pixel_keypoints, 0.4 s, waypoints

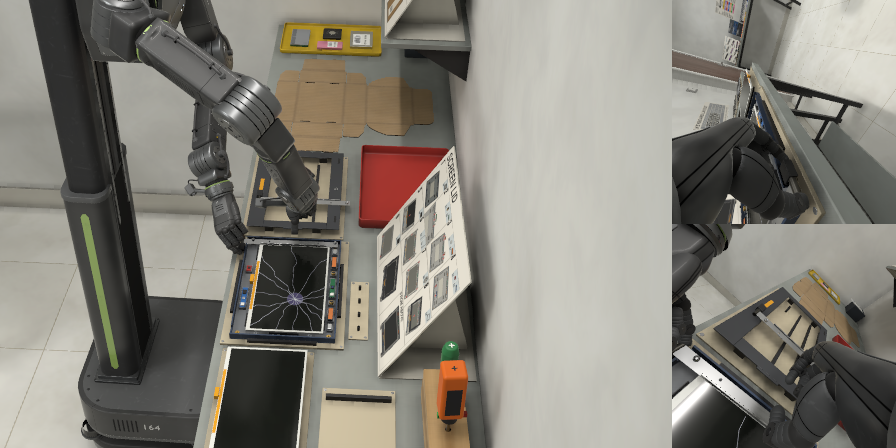R -90 3 1999, -2 77 64, 4 -64 77, 16, tips 13 20 91, 14 60 91, 5 37 63, -8 34 56, -18 33 50. L -216 46 2017, 48 71 52, 5 -61 79, 24, tips 13 -12 104, 13 -60 105, 5 -37 61, -8 -34 54, -18 -33 49. Base. Camera 1340, 2 -77 -64

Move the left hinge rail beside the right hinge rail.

R459437500458510499459492501t500500499i500500500m500500499r500500500l501500500 L374462494405514492402526498t501476495i503522493m500500496r500500497l501500498 B500500500
